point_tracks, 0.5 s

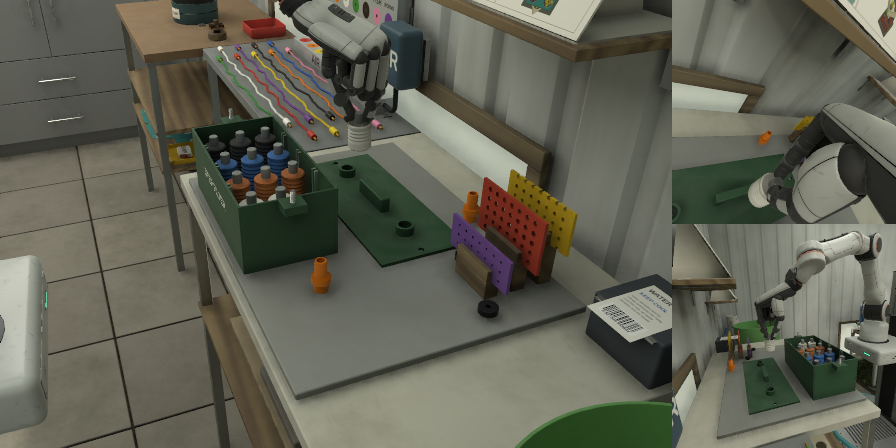R 42 -189 1100, 8 86 51, 94 10 -32, 3, tips 22 47 176, 23 78 179, 9 64 89, -14 60 80, -31 59 72. Base. Camera 612, 0 -85 -52
0: (355.0, 38.0, 1.039)
1: (353.4, 109.5, 1.104)
2: (366.3, 110.1, 1.096)
3: (0.022, 0.047, 0.176)
4: (0.023, 0.078, 0.179)
5: (0.009, 0.064, 0.089)
6: (-0.014, 0.060, 0.080)
7: (-0.031, 0.059, 0.072)
base: (0.000, 0.000, 0.000)

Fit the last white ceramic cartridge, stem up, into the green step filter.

0: (314.4, 35.4, 0.944)
1: (315.5, 114.3, 1.007)
2: (326.2, 116.2, 0.996)
3: (0.022, 0.060, 0.173)
4: (0.025, 0.065, 0.174)
6: (-0.015, 0.061, 0.079)
